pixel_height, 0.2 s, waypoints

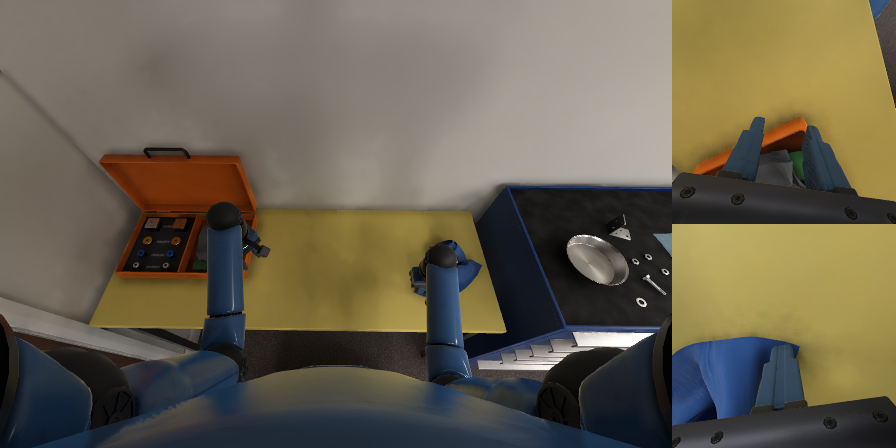R 272 873 312, 1 100 1, -100 1 0, 0. L -258 759 361, 0 100 0, -63 0 -78, 42. Base. Head 0 57. Camera 887, 0 84 54, 100 0 0

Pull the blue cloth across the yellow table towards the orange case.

R411289011500500501500 L245259127500490500500 B500500500
